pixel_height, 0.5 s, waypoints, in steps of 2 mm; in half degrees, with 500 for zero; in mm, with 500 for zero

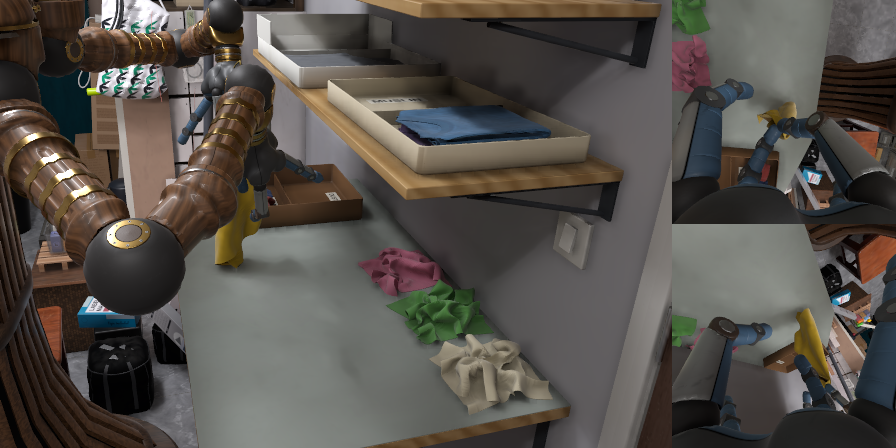R -159 466 1148, -9 87 48, -41 -47 78, 54, tips 0 -37 179, 146 0 157, 0 37 179, -146 0 158. L -218 422 1385, 9 95 -30, -40 -24 -88, 0, tips 0 0 172, 69 -2 183, 1 -18 176, -146 0 158. Camera 1552, 1 41 91, 100 -3 0

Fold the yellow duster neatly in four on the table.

R253217528509530517499t500500500i500500500m500500500r500500500 L237137571497499497500t500490493i500500500m499513493r500500500
